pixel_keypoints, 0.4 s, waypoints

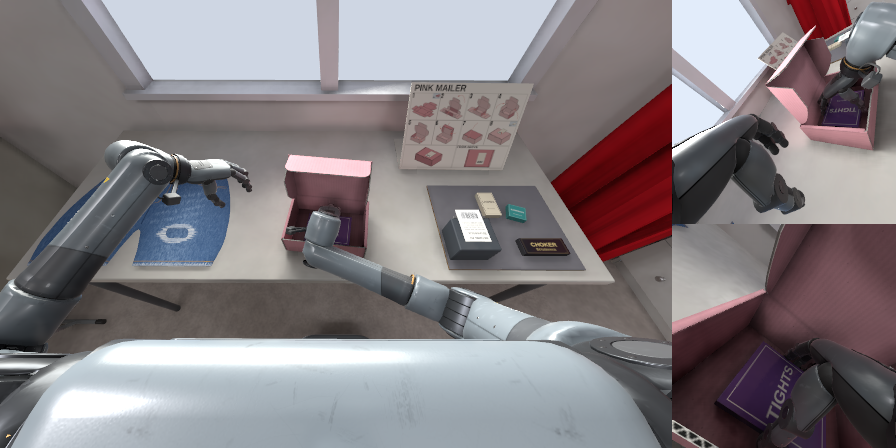R -34 16 755, 0 51 86, 12 -85 51, 96, tips 17 -12 121, 29 108 122, 6 109 122, -18 108 121. L -283 -82 619, 6 48 88, -72 63 -29, 64, tips 17 -7 124, 27 -87 125, 6 -87 125, -16 -87 121. Base. Camera 668, 0 -52 -85

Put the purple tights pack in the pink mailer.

R487475498486529499491484499t500499500i500501499m500502499r500501499 L373409499383469498411440501t500500500i500500500m500500500r500500500 B500500500
